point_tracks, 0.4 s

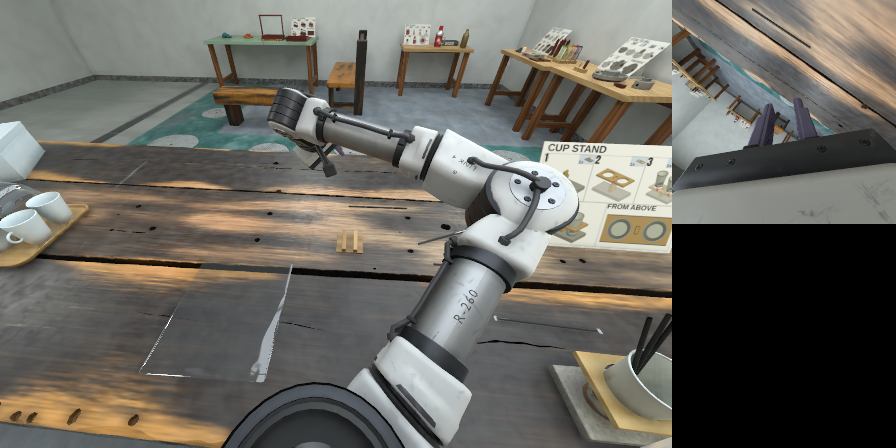R -3 -173 628, 34 7 94, -72 66 21, 27. Base. Camera 563, 0 -73 -68
0: (314.5, 137.3, 0.515)
1: (340.4, 149.2, 0.623)
2: (327.3, 162.2, 0.633)
base: (0.000, 0.000, 0.000)

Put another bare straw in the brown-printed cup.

0: (312.3, 151.3, 0.594)
1: (340.9, 158.3, 0.692)
2: (336.7, 174.4, 0.694)
